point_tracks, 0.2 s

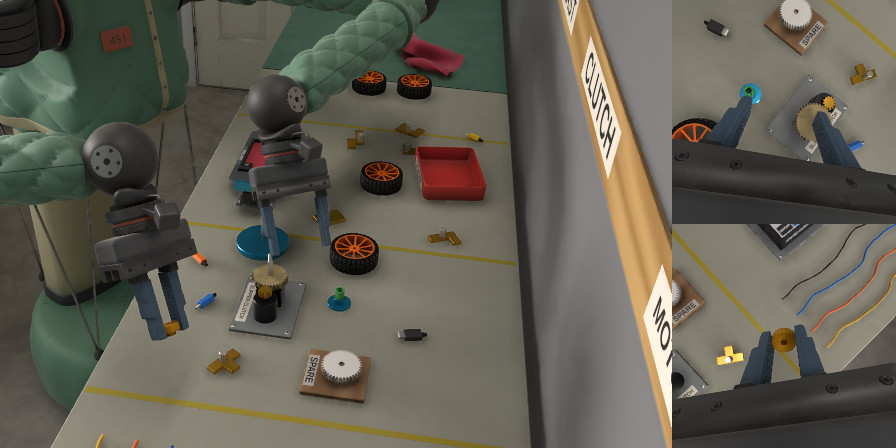R -204 123 952, 25 96 11, -61 25 -75, 24. L -54 28 1170, 16 98 6, -95 17 -27, 69. Camera 1646, 4 -81 -58
0: (140.1, 229.5, 0.938)
1: (181.1, 318.0, 0.969)
2: (152.9, 330.6, 0.935)
10: (285.7, 162.4, 1.163)
11: (270.3, 247.1, 1.158)
12: (327.3, 236.4, 1.182)

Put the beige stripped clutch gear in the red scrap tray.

0: (143.3, 227.4, 0.939)
1: (182.9, 316.6, 0.967)
2: (157.9, 327.7, 0.937)
10: (265.0, 162.1, 1.168)
11: (244.0, 245.6, 1.165)
12: (304.3, 237.5, 1.188)
